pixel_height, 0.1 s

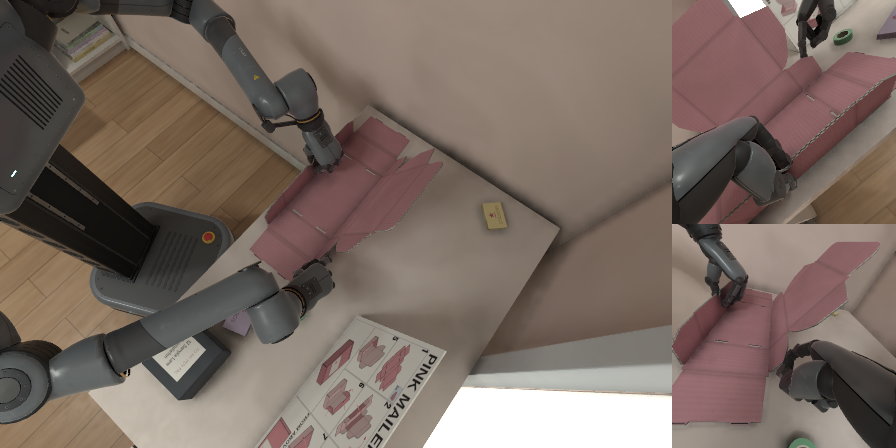R -58 839 219, -22 94 27, 86 5 51, 0, tips 35 77 94, 30 111 120, 6 40 65, -13 37 60. L -34 842 499, -12 99 9, -71 -15 68, 0, tips 17 -29 123, 23 -43 122, 6 -42 121, -13 -48 121. Base. Camera 878, 1 92 38, 100 -1 0

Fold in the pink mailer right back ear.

R298268037506503501500t500500501i500500500m500500500r500500500 L318168032500500500501t504472490i499515492m500505497r500500500 B500500500
